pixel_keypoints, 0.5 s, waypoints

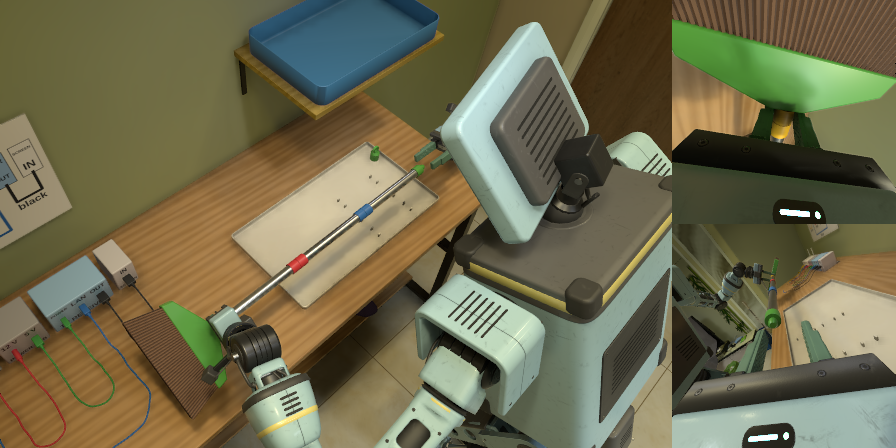R 240 -168 1535, -75 55 -38, -63 -41 66, 48. L -248 213 1207, -51 -4 86, -45 -84 -31, 26. Base. Camera 1285, 6 -58 -81

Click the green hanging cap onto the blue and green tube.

R617371493583419541572387514 L354703458340689471345701462 B500500500
